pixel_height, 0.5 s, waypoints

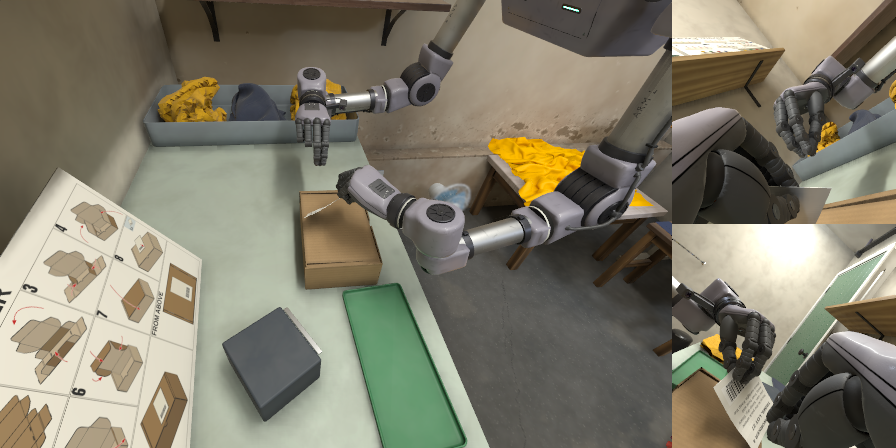R -8 401 618, 6 79 -61, 7 -62 -78, 0, tips 15 41 124, 21 51 125, 5 49 125, -12 41 60, -27 38 54. L 52 418 522, -50 71 50, 51 71 -49, 0, tips 15 -43 122, 21 -53 124, 5 -53 124, -12 -43 56, -28 -41 51. Base. Camera 566, 5 70 71, 100 -7 0

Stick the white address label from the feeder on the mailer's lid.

R316192129500500500500t501504499i500497499m500500499r500500500l500500500 L350207112494500495500t502487494i499508497m500506497r500500500l500500500 B500500500
